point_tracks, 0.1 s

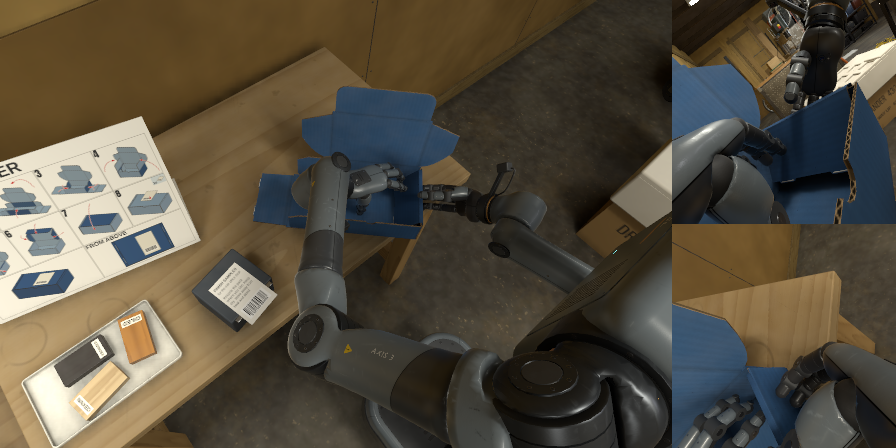R 207 -70 979, -96 -9 25, 26 -15 95, 51, tips 17 13 124, 27 79 124, 6 81 125, -16 81 121. L 106 -62 1010, 29 28 92, -83 56 9, 96, tips 16 11 122, 29 -105 124, 6 -107 125, -18 -107 121. Base. Camera 1694, 5 -47 -88
0: (479.5, 196.4, 0.949)
1: (424.0, 193.9, 0.945)
2: (425.8, 191.3, 1.013)
3: (0.017, 0.013, 0.124)
4: (0.027, 0.079, 0.124)
5: (0.006, 0.081, 0.125)
6: (-0.016, 0.081, 0.121)
10: (368.5, 177.7, 0.900)
11: (359.1, 210.4, 1.015)
12: (399.9, 183.0, 1.004)
13: (0.016, 0.011, 0.122)
14: (0.029, -0.105, 0.124)
15: (0.006, -0.107, 0.125)
16: (-0.018, -0.107, 0.121)
base: (0.000, 0.000, 0.000)

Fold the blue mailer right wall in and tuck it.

0: (477.8, 195.9, 0.951)
1: (422.4, 193.5, 0.945)
2: (424.1, 191.0, 1.014)
4: (0.026, 0.081, 0.125)
5: (0.006, 0.082, 0.125)
10: (368.4, 179.6, 0.905)
11: (359.7, 211.9, 1.021)
12: (400.2, 184.5, 1.009)
13: (0.019, 0.007, 0.123)
14: (0.029, -0.106, 0.123)
